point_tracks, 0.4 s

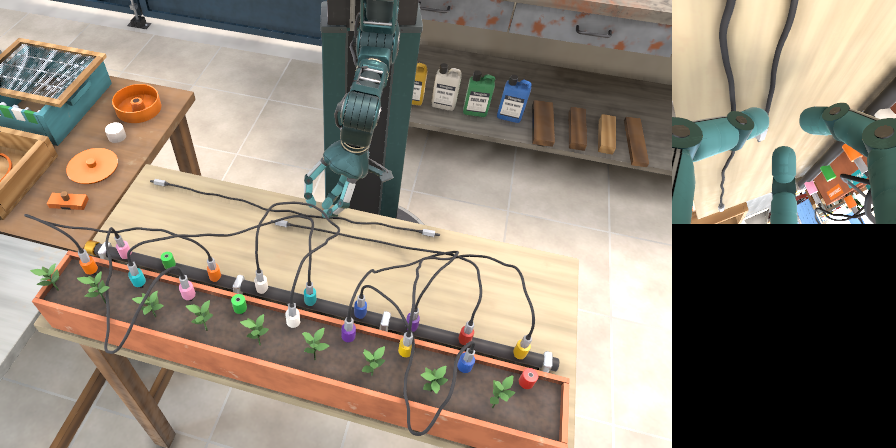R -29 -39 1207, -45 79 41, -42 21 -88, 26, tips 0 -21 151, 19 11 151, -18 10 151. Base. Camera 982, 0 -63 -78
0: (347.4, 157.1, 1.158)
1: (326.1, 202.6, 1.228)
2: (316.5, 206.5, 1.187)
3: (0.000, -0.021, 0.151)
4: (0.019, 0.011, 0.151)
5: (-0.018, 0.010, 0.151)
base: (0.000, 0.000, 0.000)

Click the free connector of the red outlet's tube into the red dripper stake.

0: (345.1, 159.1, 1.171)
1: (317.6, 201.9, 1.235)
2: (318.8, 211.4, 1.192)
3: (0.000, -0.022, 0.152)
4: (0.020, 0.011, 0.152)
5: (-0.019, 0.011, 0.152)
